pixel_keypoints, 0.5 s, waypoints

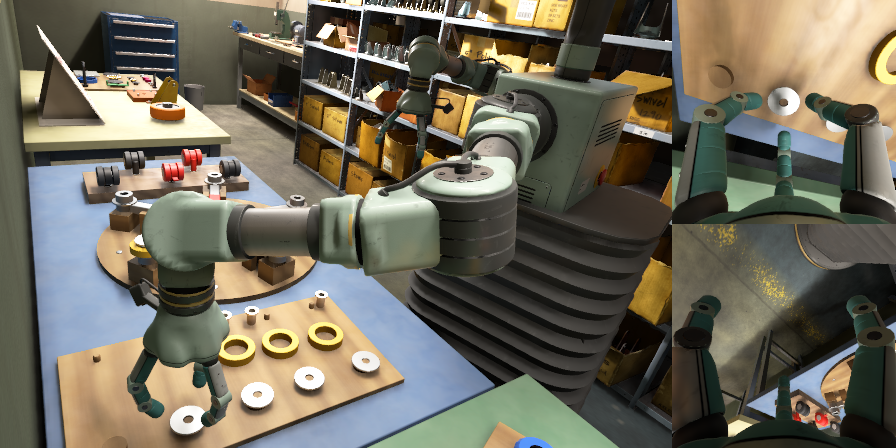R 199 -221 1295, -12 90 42, -66 24 -71, 142, tips 0 -82 147, 71 41 147, -71 41 147. L -185 220 583, -13 90 43, 11 -41 90, 56, tips 0 36 147, 32 -18 147, -31 -18 147. Base. Camera 523, 12 -90 -42

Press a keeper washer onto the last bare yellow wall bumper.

R578316500585375500553386500 L352658508363740504341806512t500500500i501500500m500500500 B500500500
